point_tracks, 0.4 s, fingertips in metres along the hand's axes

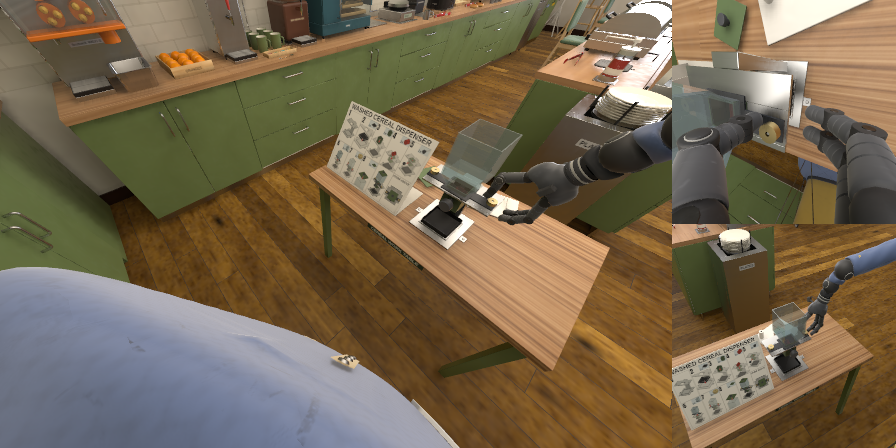R 488 -59 673, -28 30 91, 60 80 -7, 55, tips 0 -40 177, 15 37 178, -15 38 178. Base. Camera 685, -1 -62 -78
0: (543.9, 185.1, 0.564)
1: (490.4, 193.3, 0.676)
2: (506.7, 213.2, 0.670)
3 thumb: (0.000, -0.040, 0.177)
4 index: (0.015, 0.037, 0.178)
5 middle: (-0.015, 0.038, 0.178)
base: (0.000, 0.000, 0.000)

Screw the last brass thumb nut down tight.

0: (537.2, 189.4, 0.554)
1: (484.2, 197.1, 0.666)
2: (500.3, 216.9, 0.661)
3 thumb: (0.000, -0.039, 0.177)
base: (0.000, 0.000, -0.001)
